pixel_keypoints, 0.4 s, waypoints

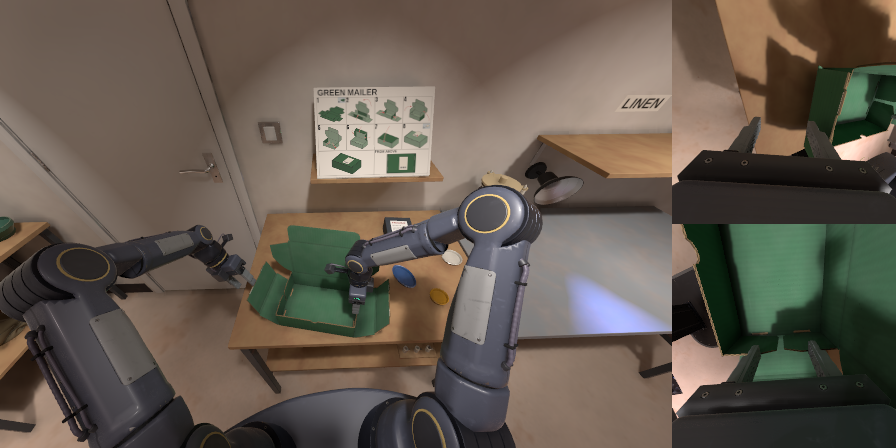R 67 248 737, 0 73 68, 13 -67 73, 68. L -311 204 769, 42 71 56, 90 -21 -39, 66. Base. Camera 767, 0 -74 -68

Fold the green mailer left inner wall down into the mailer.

R522582511518634503520593513 L390552492422584496404587494 B500500500
